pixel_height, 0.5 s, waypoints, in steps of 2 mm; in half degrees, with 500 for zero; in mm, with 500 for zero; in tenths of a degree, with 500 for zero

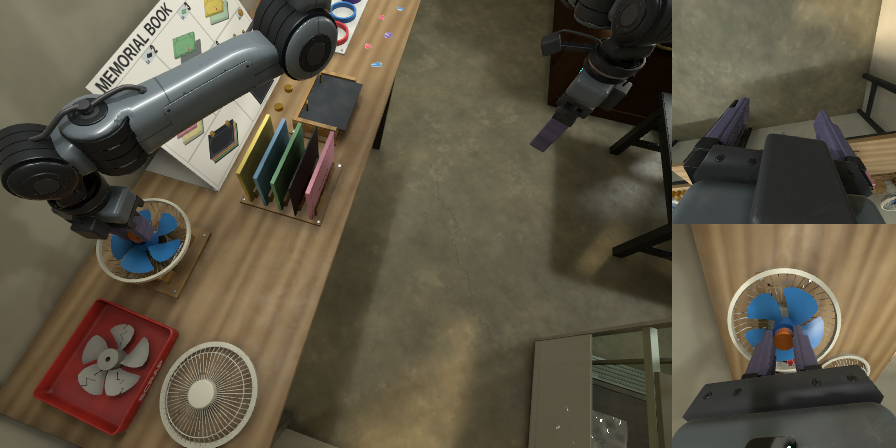R -343 532 221, 0 100 0, 100 0 -8, 27. L 407 471 410, 0 100 0, -65 0 -76, 94. Base. Camera 1490, 1 91 41, 100 -1 0

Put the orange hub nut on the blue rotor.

R136231478500619500473 L553125510 B500500500
